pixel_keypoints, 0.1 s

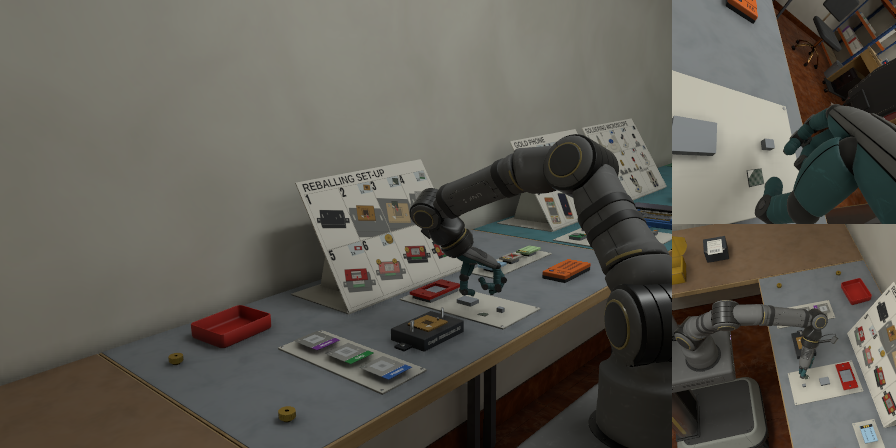R 293 145 1283, 4 97 23, 100 -6 5, 16, tips 14 19 91, 14 59 91, 5 36 62. Base. Camera 487, -5 -97 -23

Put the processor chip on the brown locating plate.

R644529501634614507655617496i500500500m499500500 B500500500
